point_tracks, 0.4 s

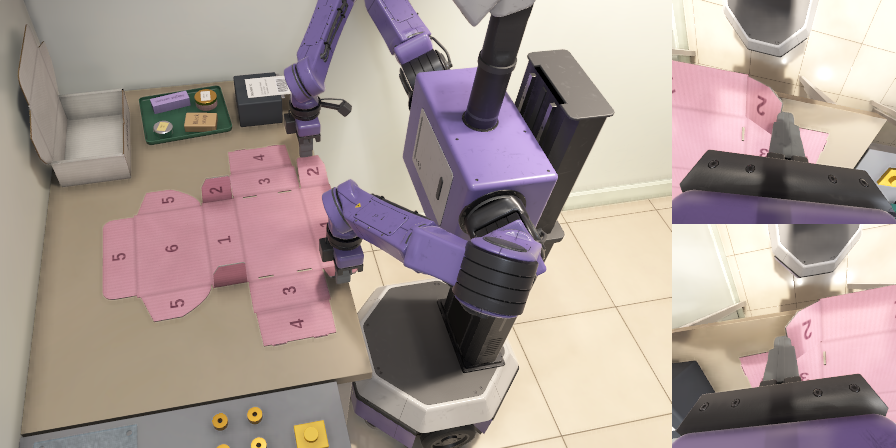R -70 -167 1434, -3 64 77, 23 75 -62, 0. L 14 103 1212, -3 64 77, 23 75 -62, 0. Base. Camera 1047, 4 -64 -77
0: (304.3, 112.0, 1.342)
1: (304.1, 149.0, 1.441)
2: (305.8, 154.8, 1.428)
10: (344.1, 237.4, 1.120)
11: (343.1, 279.2, 1.206)
12: (340.6, 271.1, 1.218)
base: (0.000, 0.000, 0.000)

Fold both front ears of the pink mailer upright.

0: (304.5, 132.0, 1.298)
1: (310.5, 172.3, 1.389)
2: (312.4, 177.8, 1.375)
10: (328.5, 211.2, 1.157)
11: (332.8, 247.1, 1.253)
12: (330.7, 238.9, 1.264)
